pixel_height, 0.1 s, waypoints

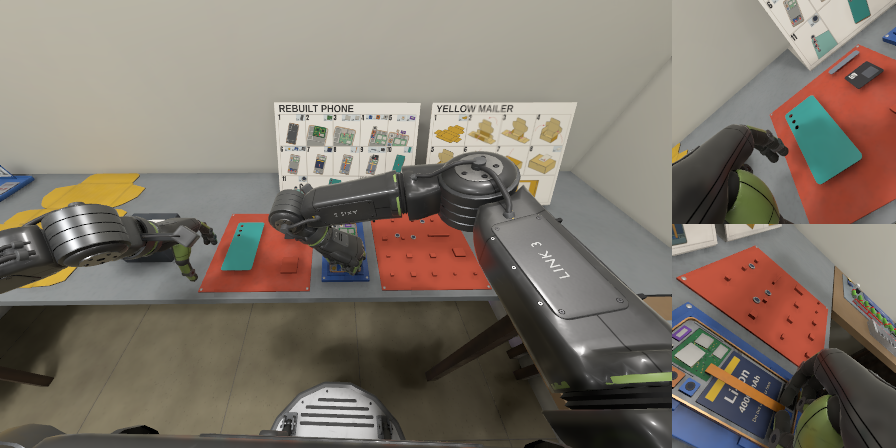R 25 475 311, 2 100 0, 100 -2 -1, 0, tips 17 34 106, 19 55 108, 7 44 70, -10 40 63, -21 40 57. L -298 411 290, 0 100 0, 1 0 -100, 80, tips 16 1 125, 24 -94 126, 7 -94 125, -10 -40 66, -22 -39 59. Base. Camera 487, 0 73 69, 100 0 0

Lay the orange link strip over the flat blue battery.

R345264009500501500501t500502499i500498499m500500501r500500500l501500501 L200256075501499499499t500500500i500500500m500500500r500500500l500500500 B500500500
